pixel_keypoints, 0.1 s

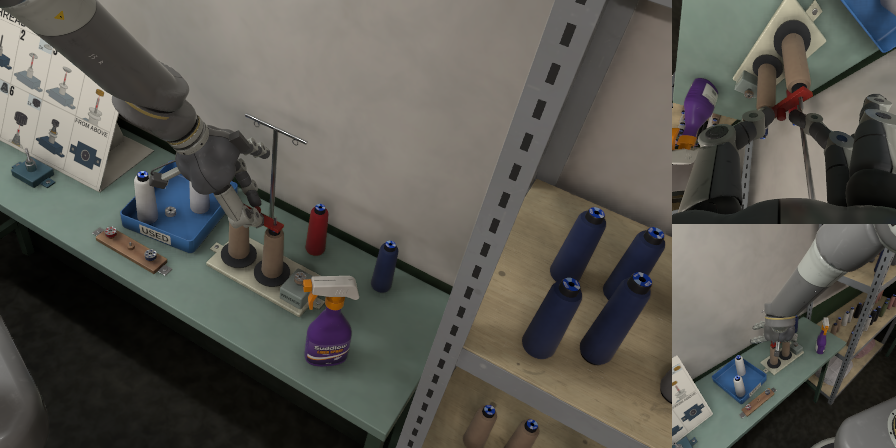R -139 -31 1132, 42 54 74, -14 -76 63, 19, tips 0 -25 176, 30 109 169, 0 17 177, -30 110 168. Camera 1642, 10 -70 -70

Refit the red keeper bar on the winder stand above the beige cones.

R377407500417486498416455502t500499500i500507495m500507501r500511491
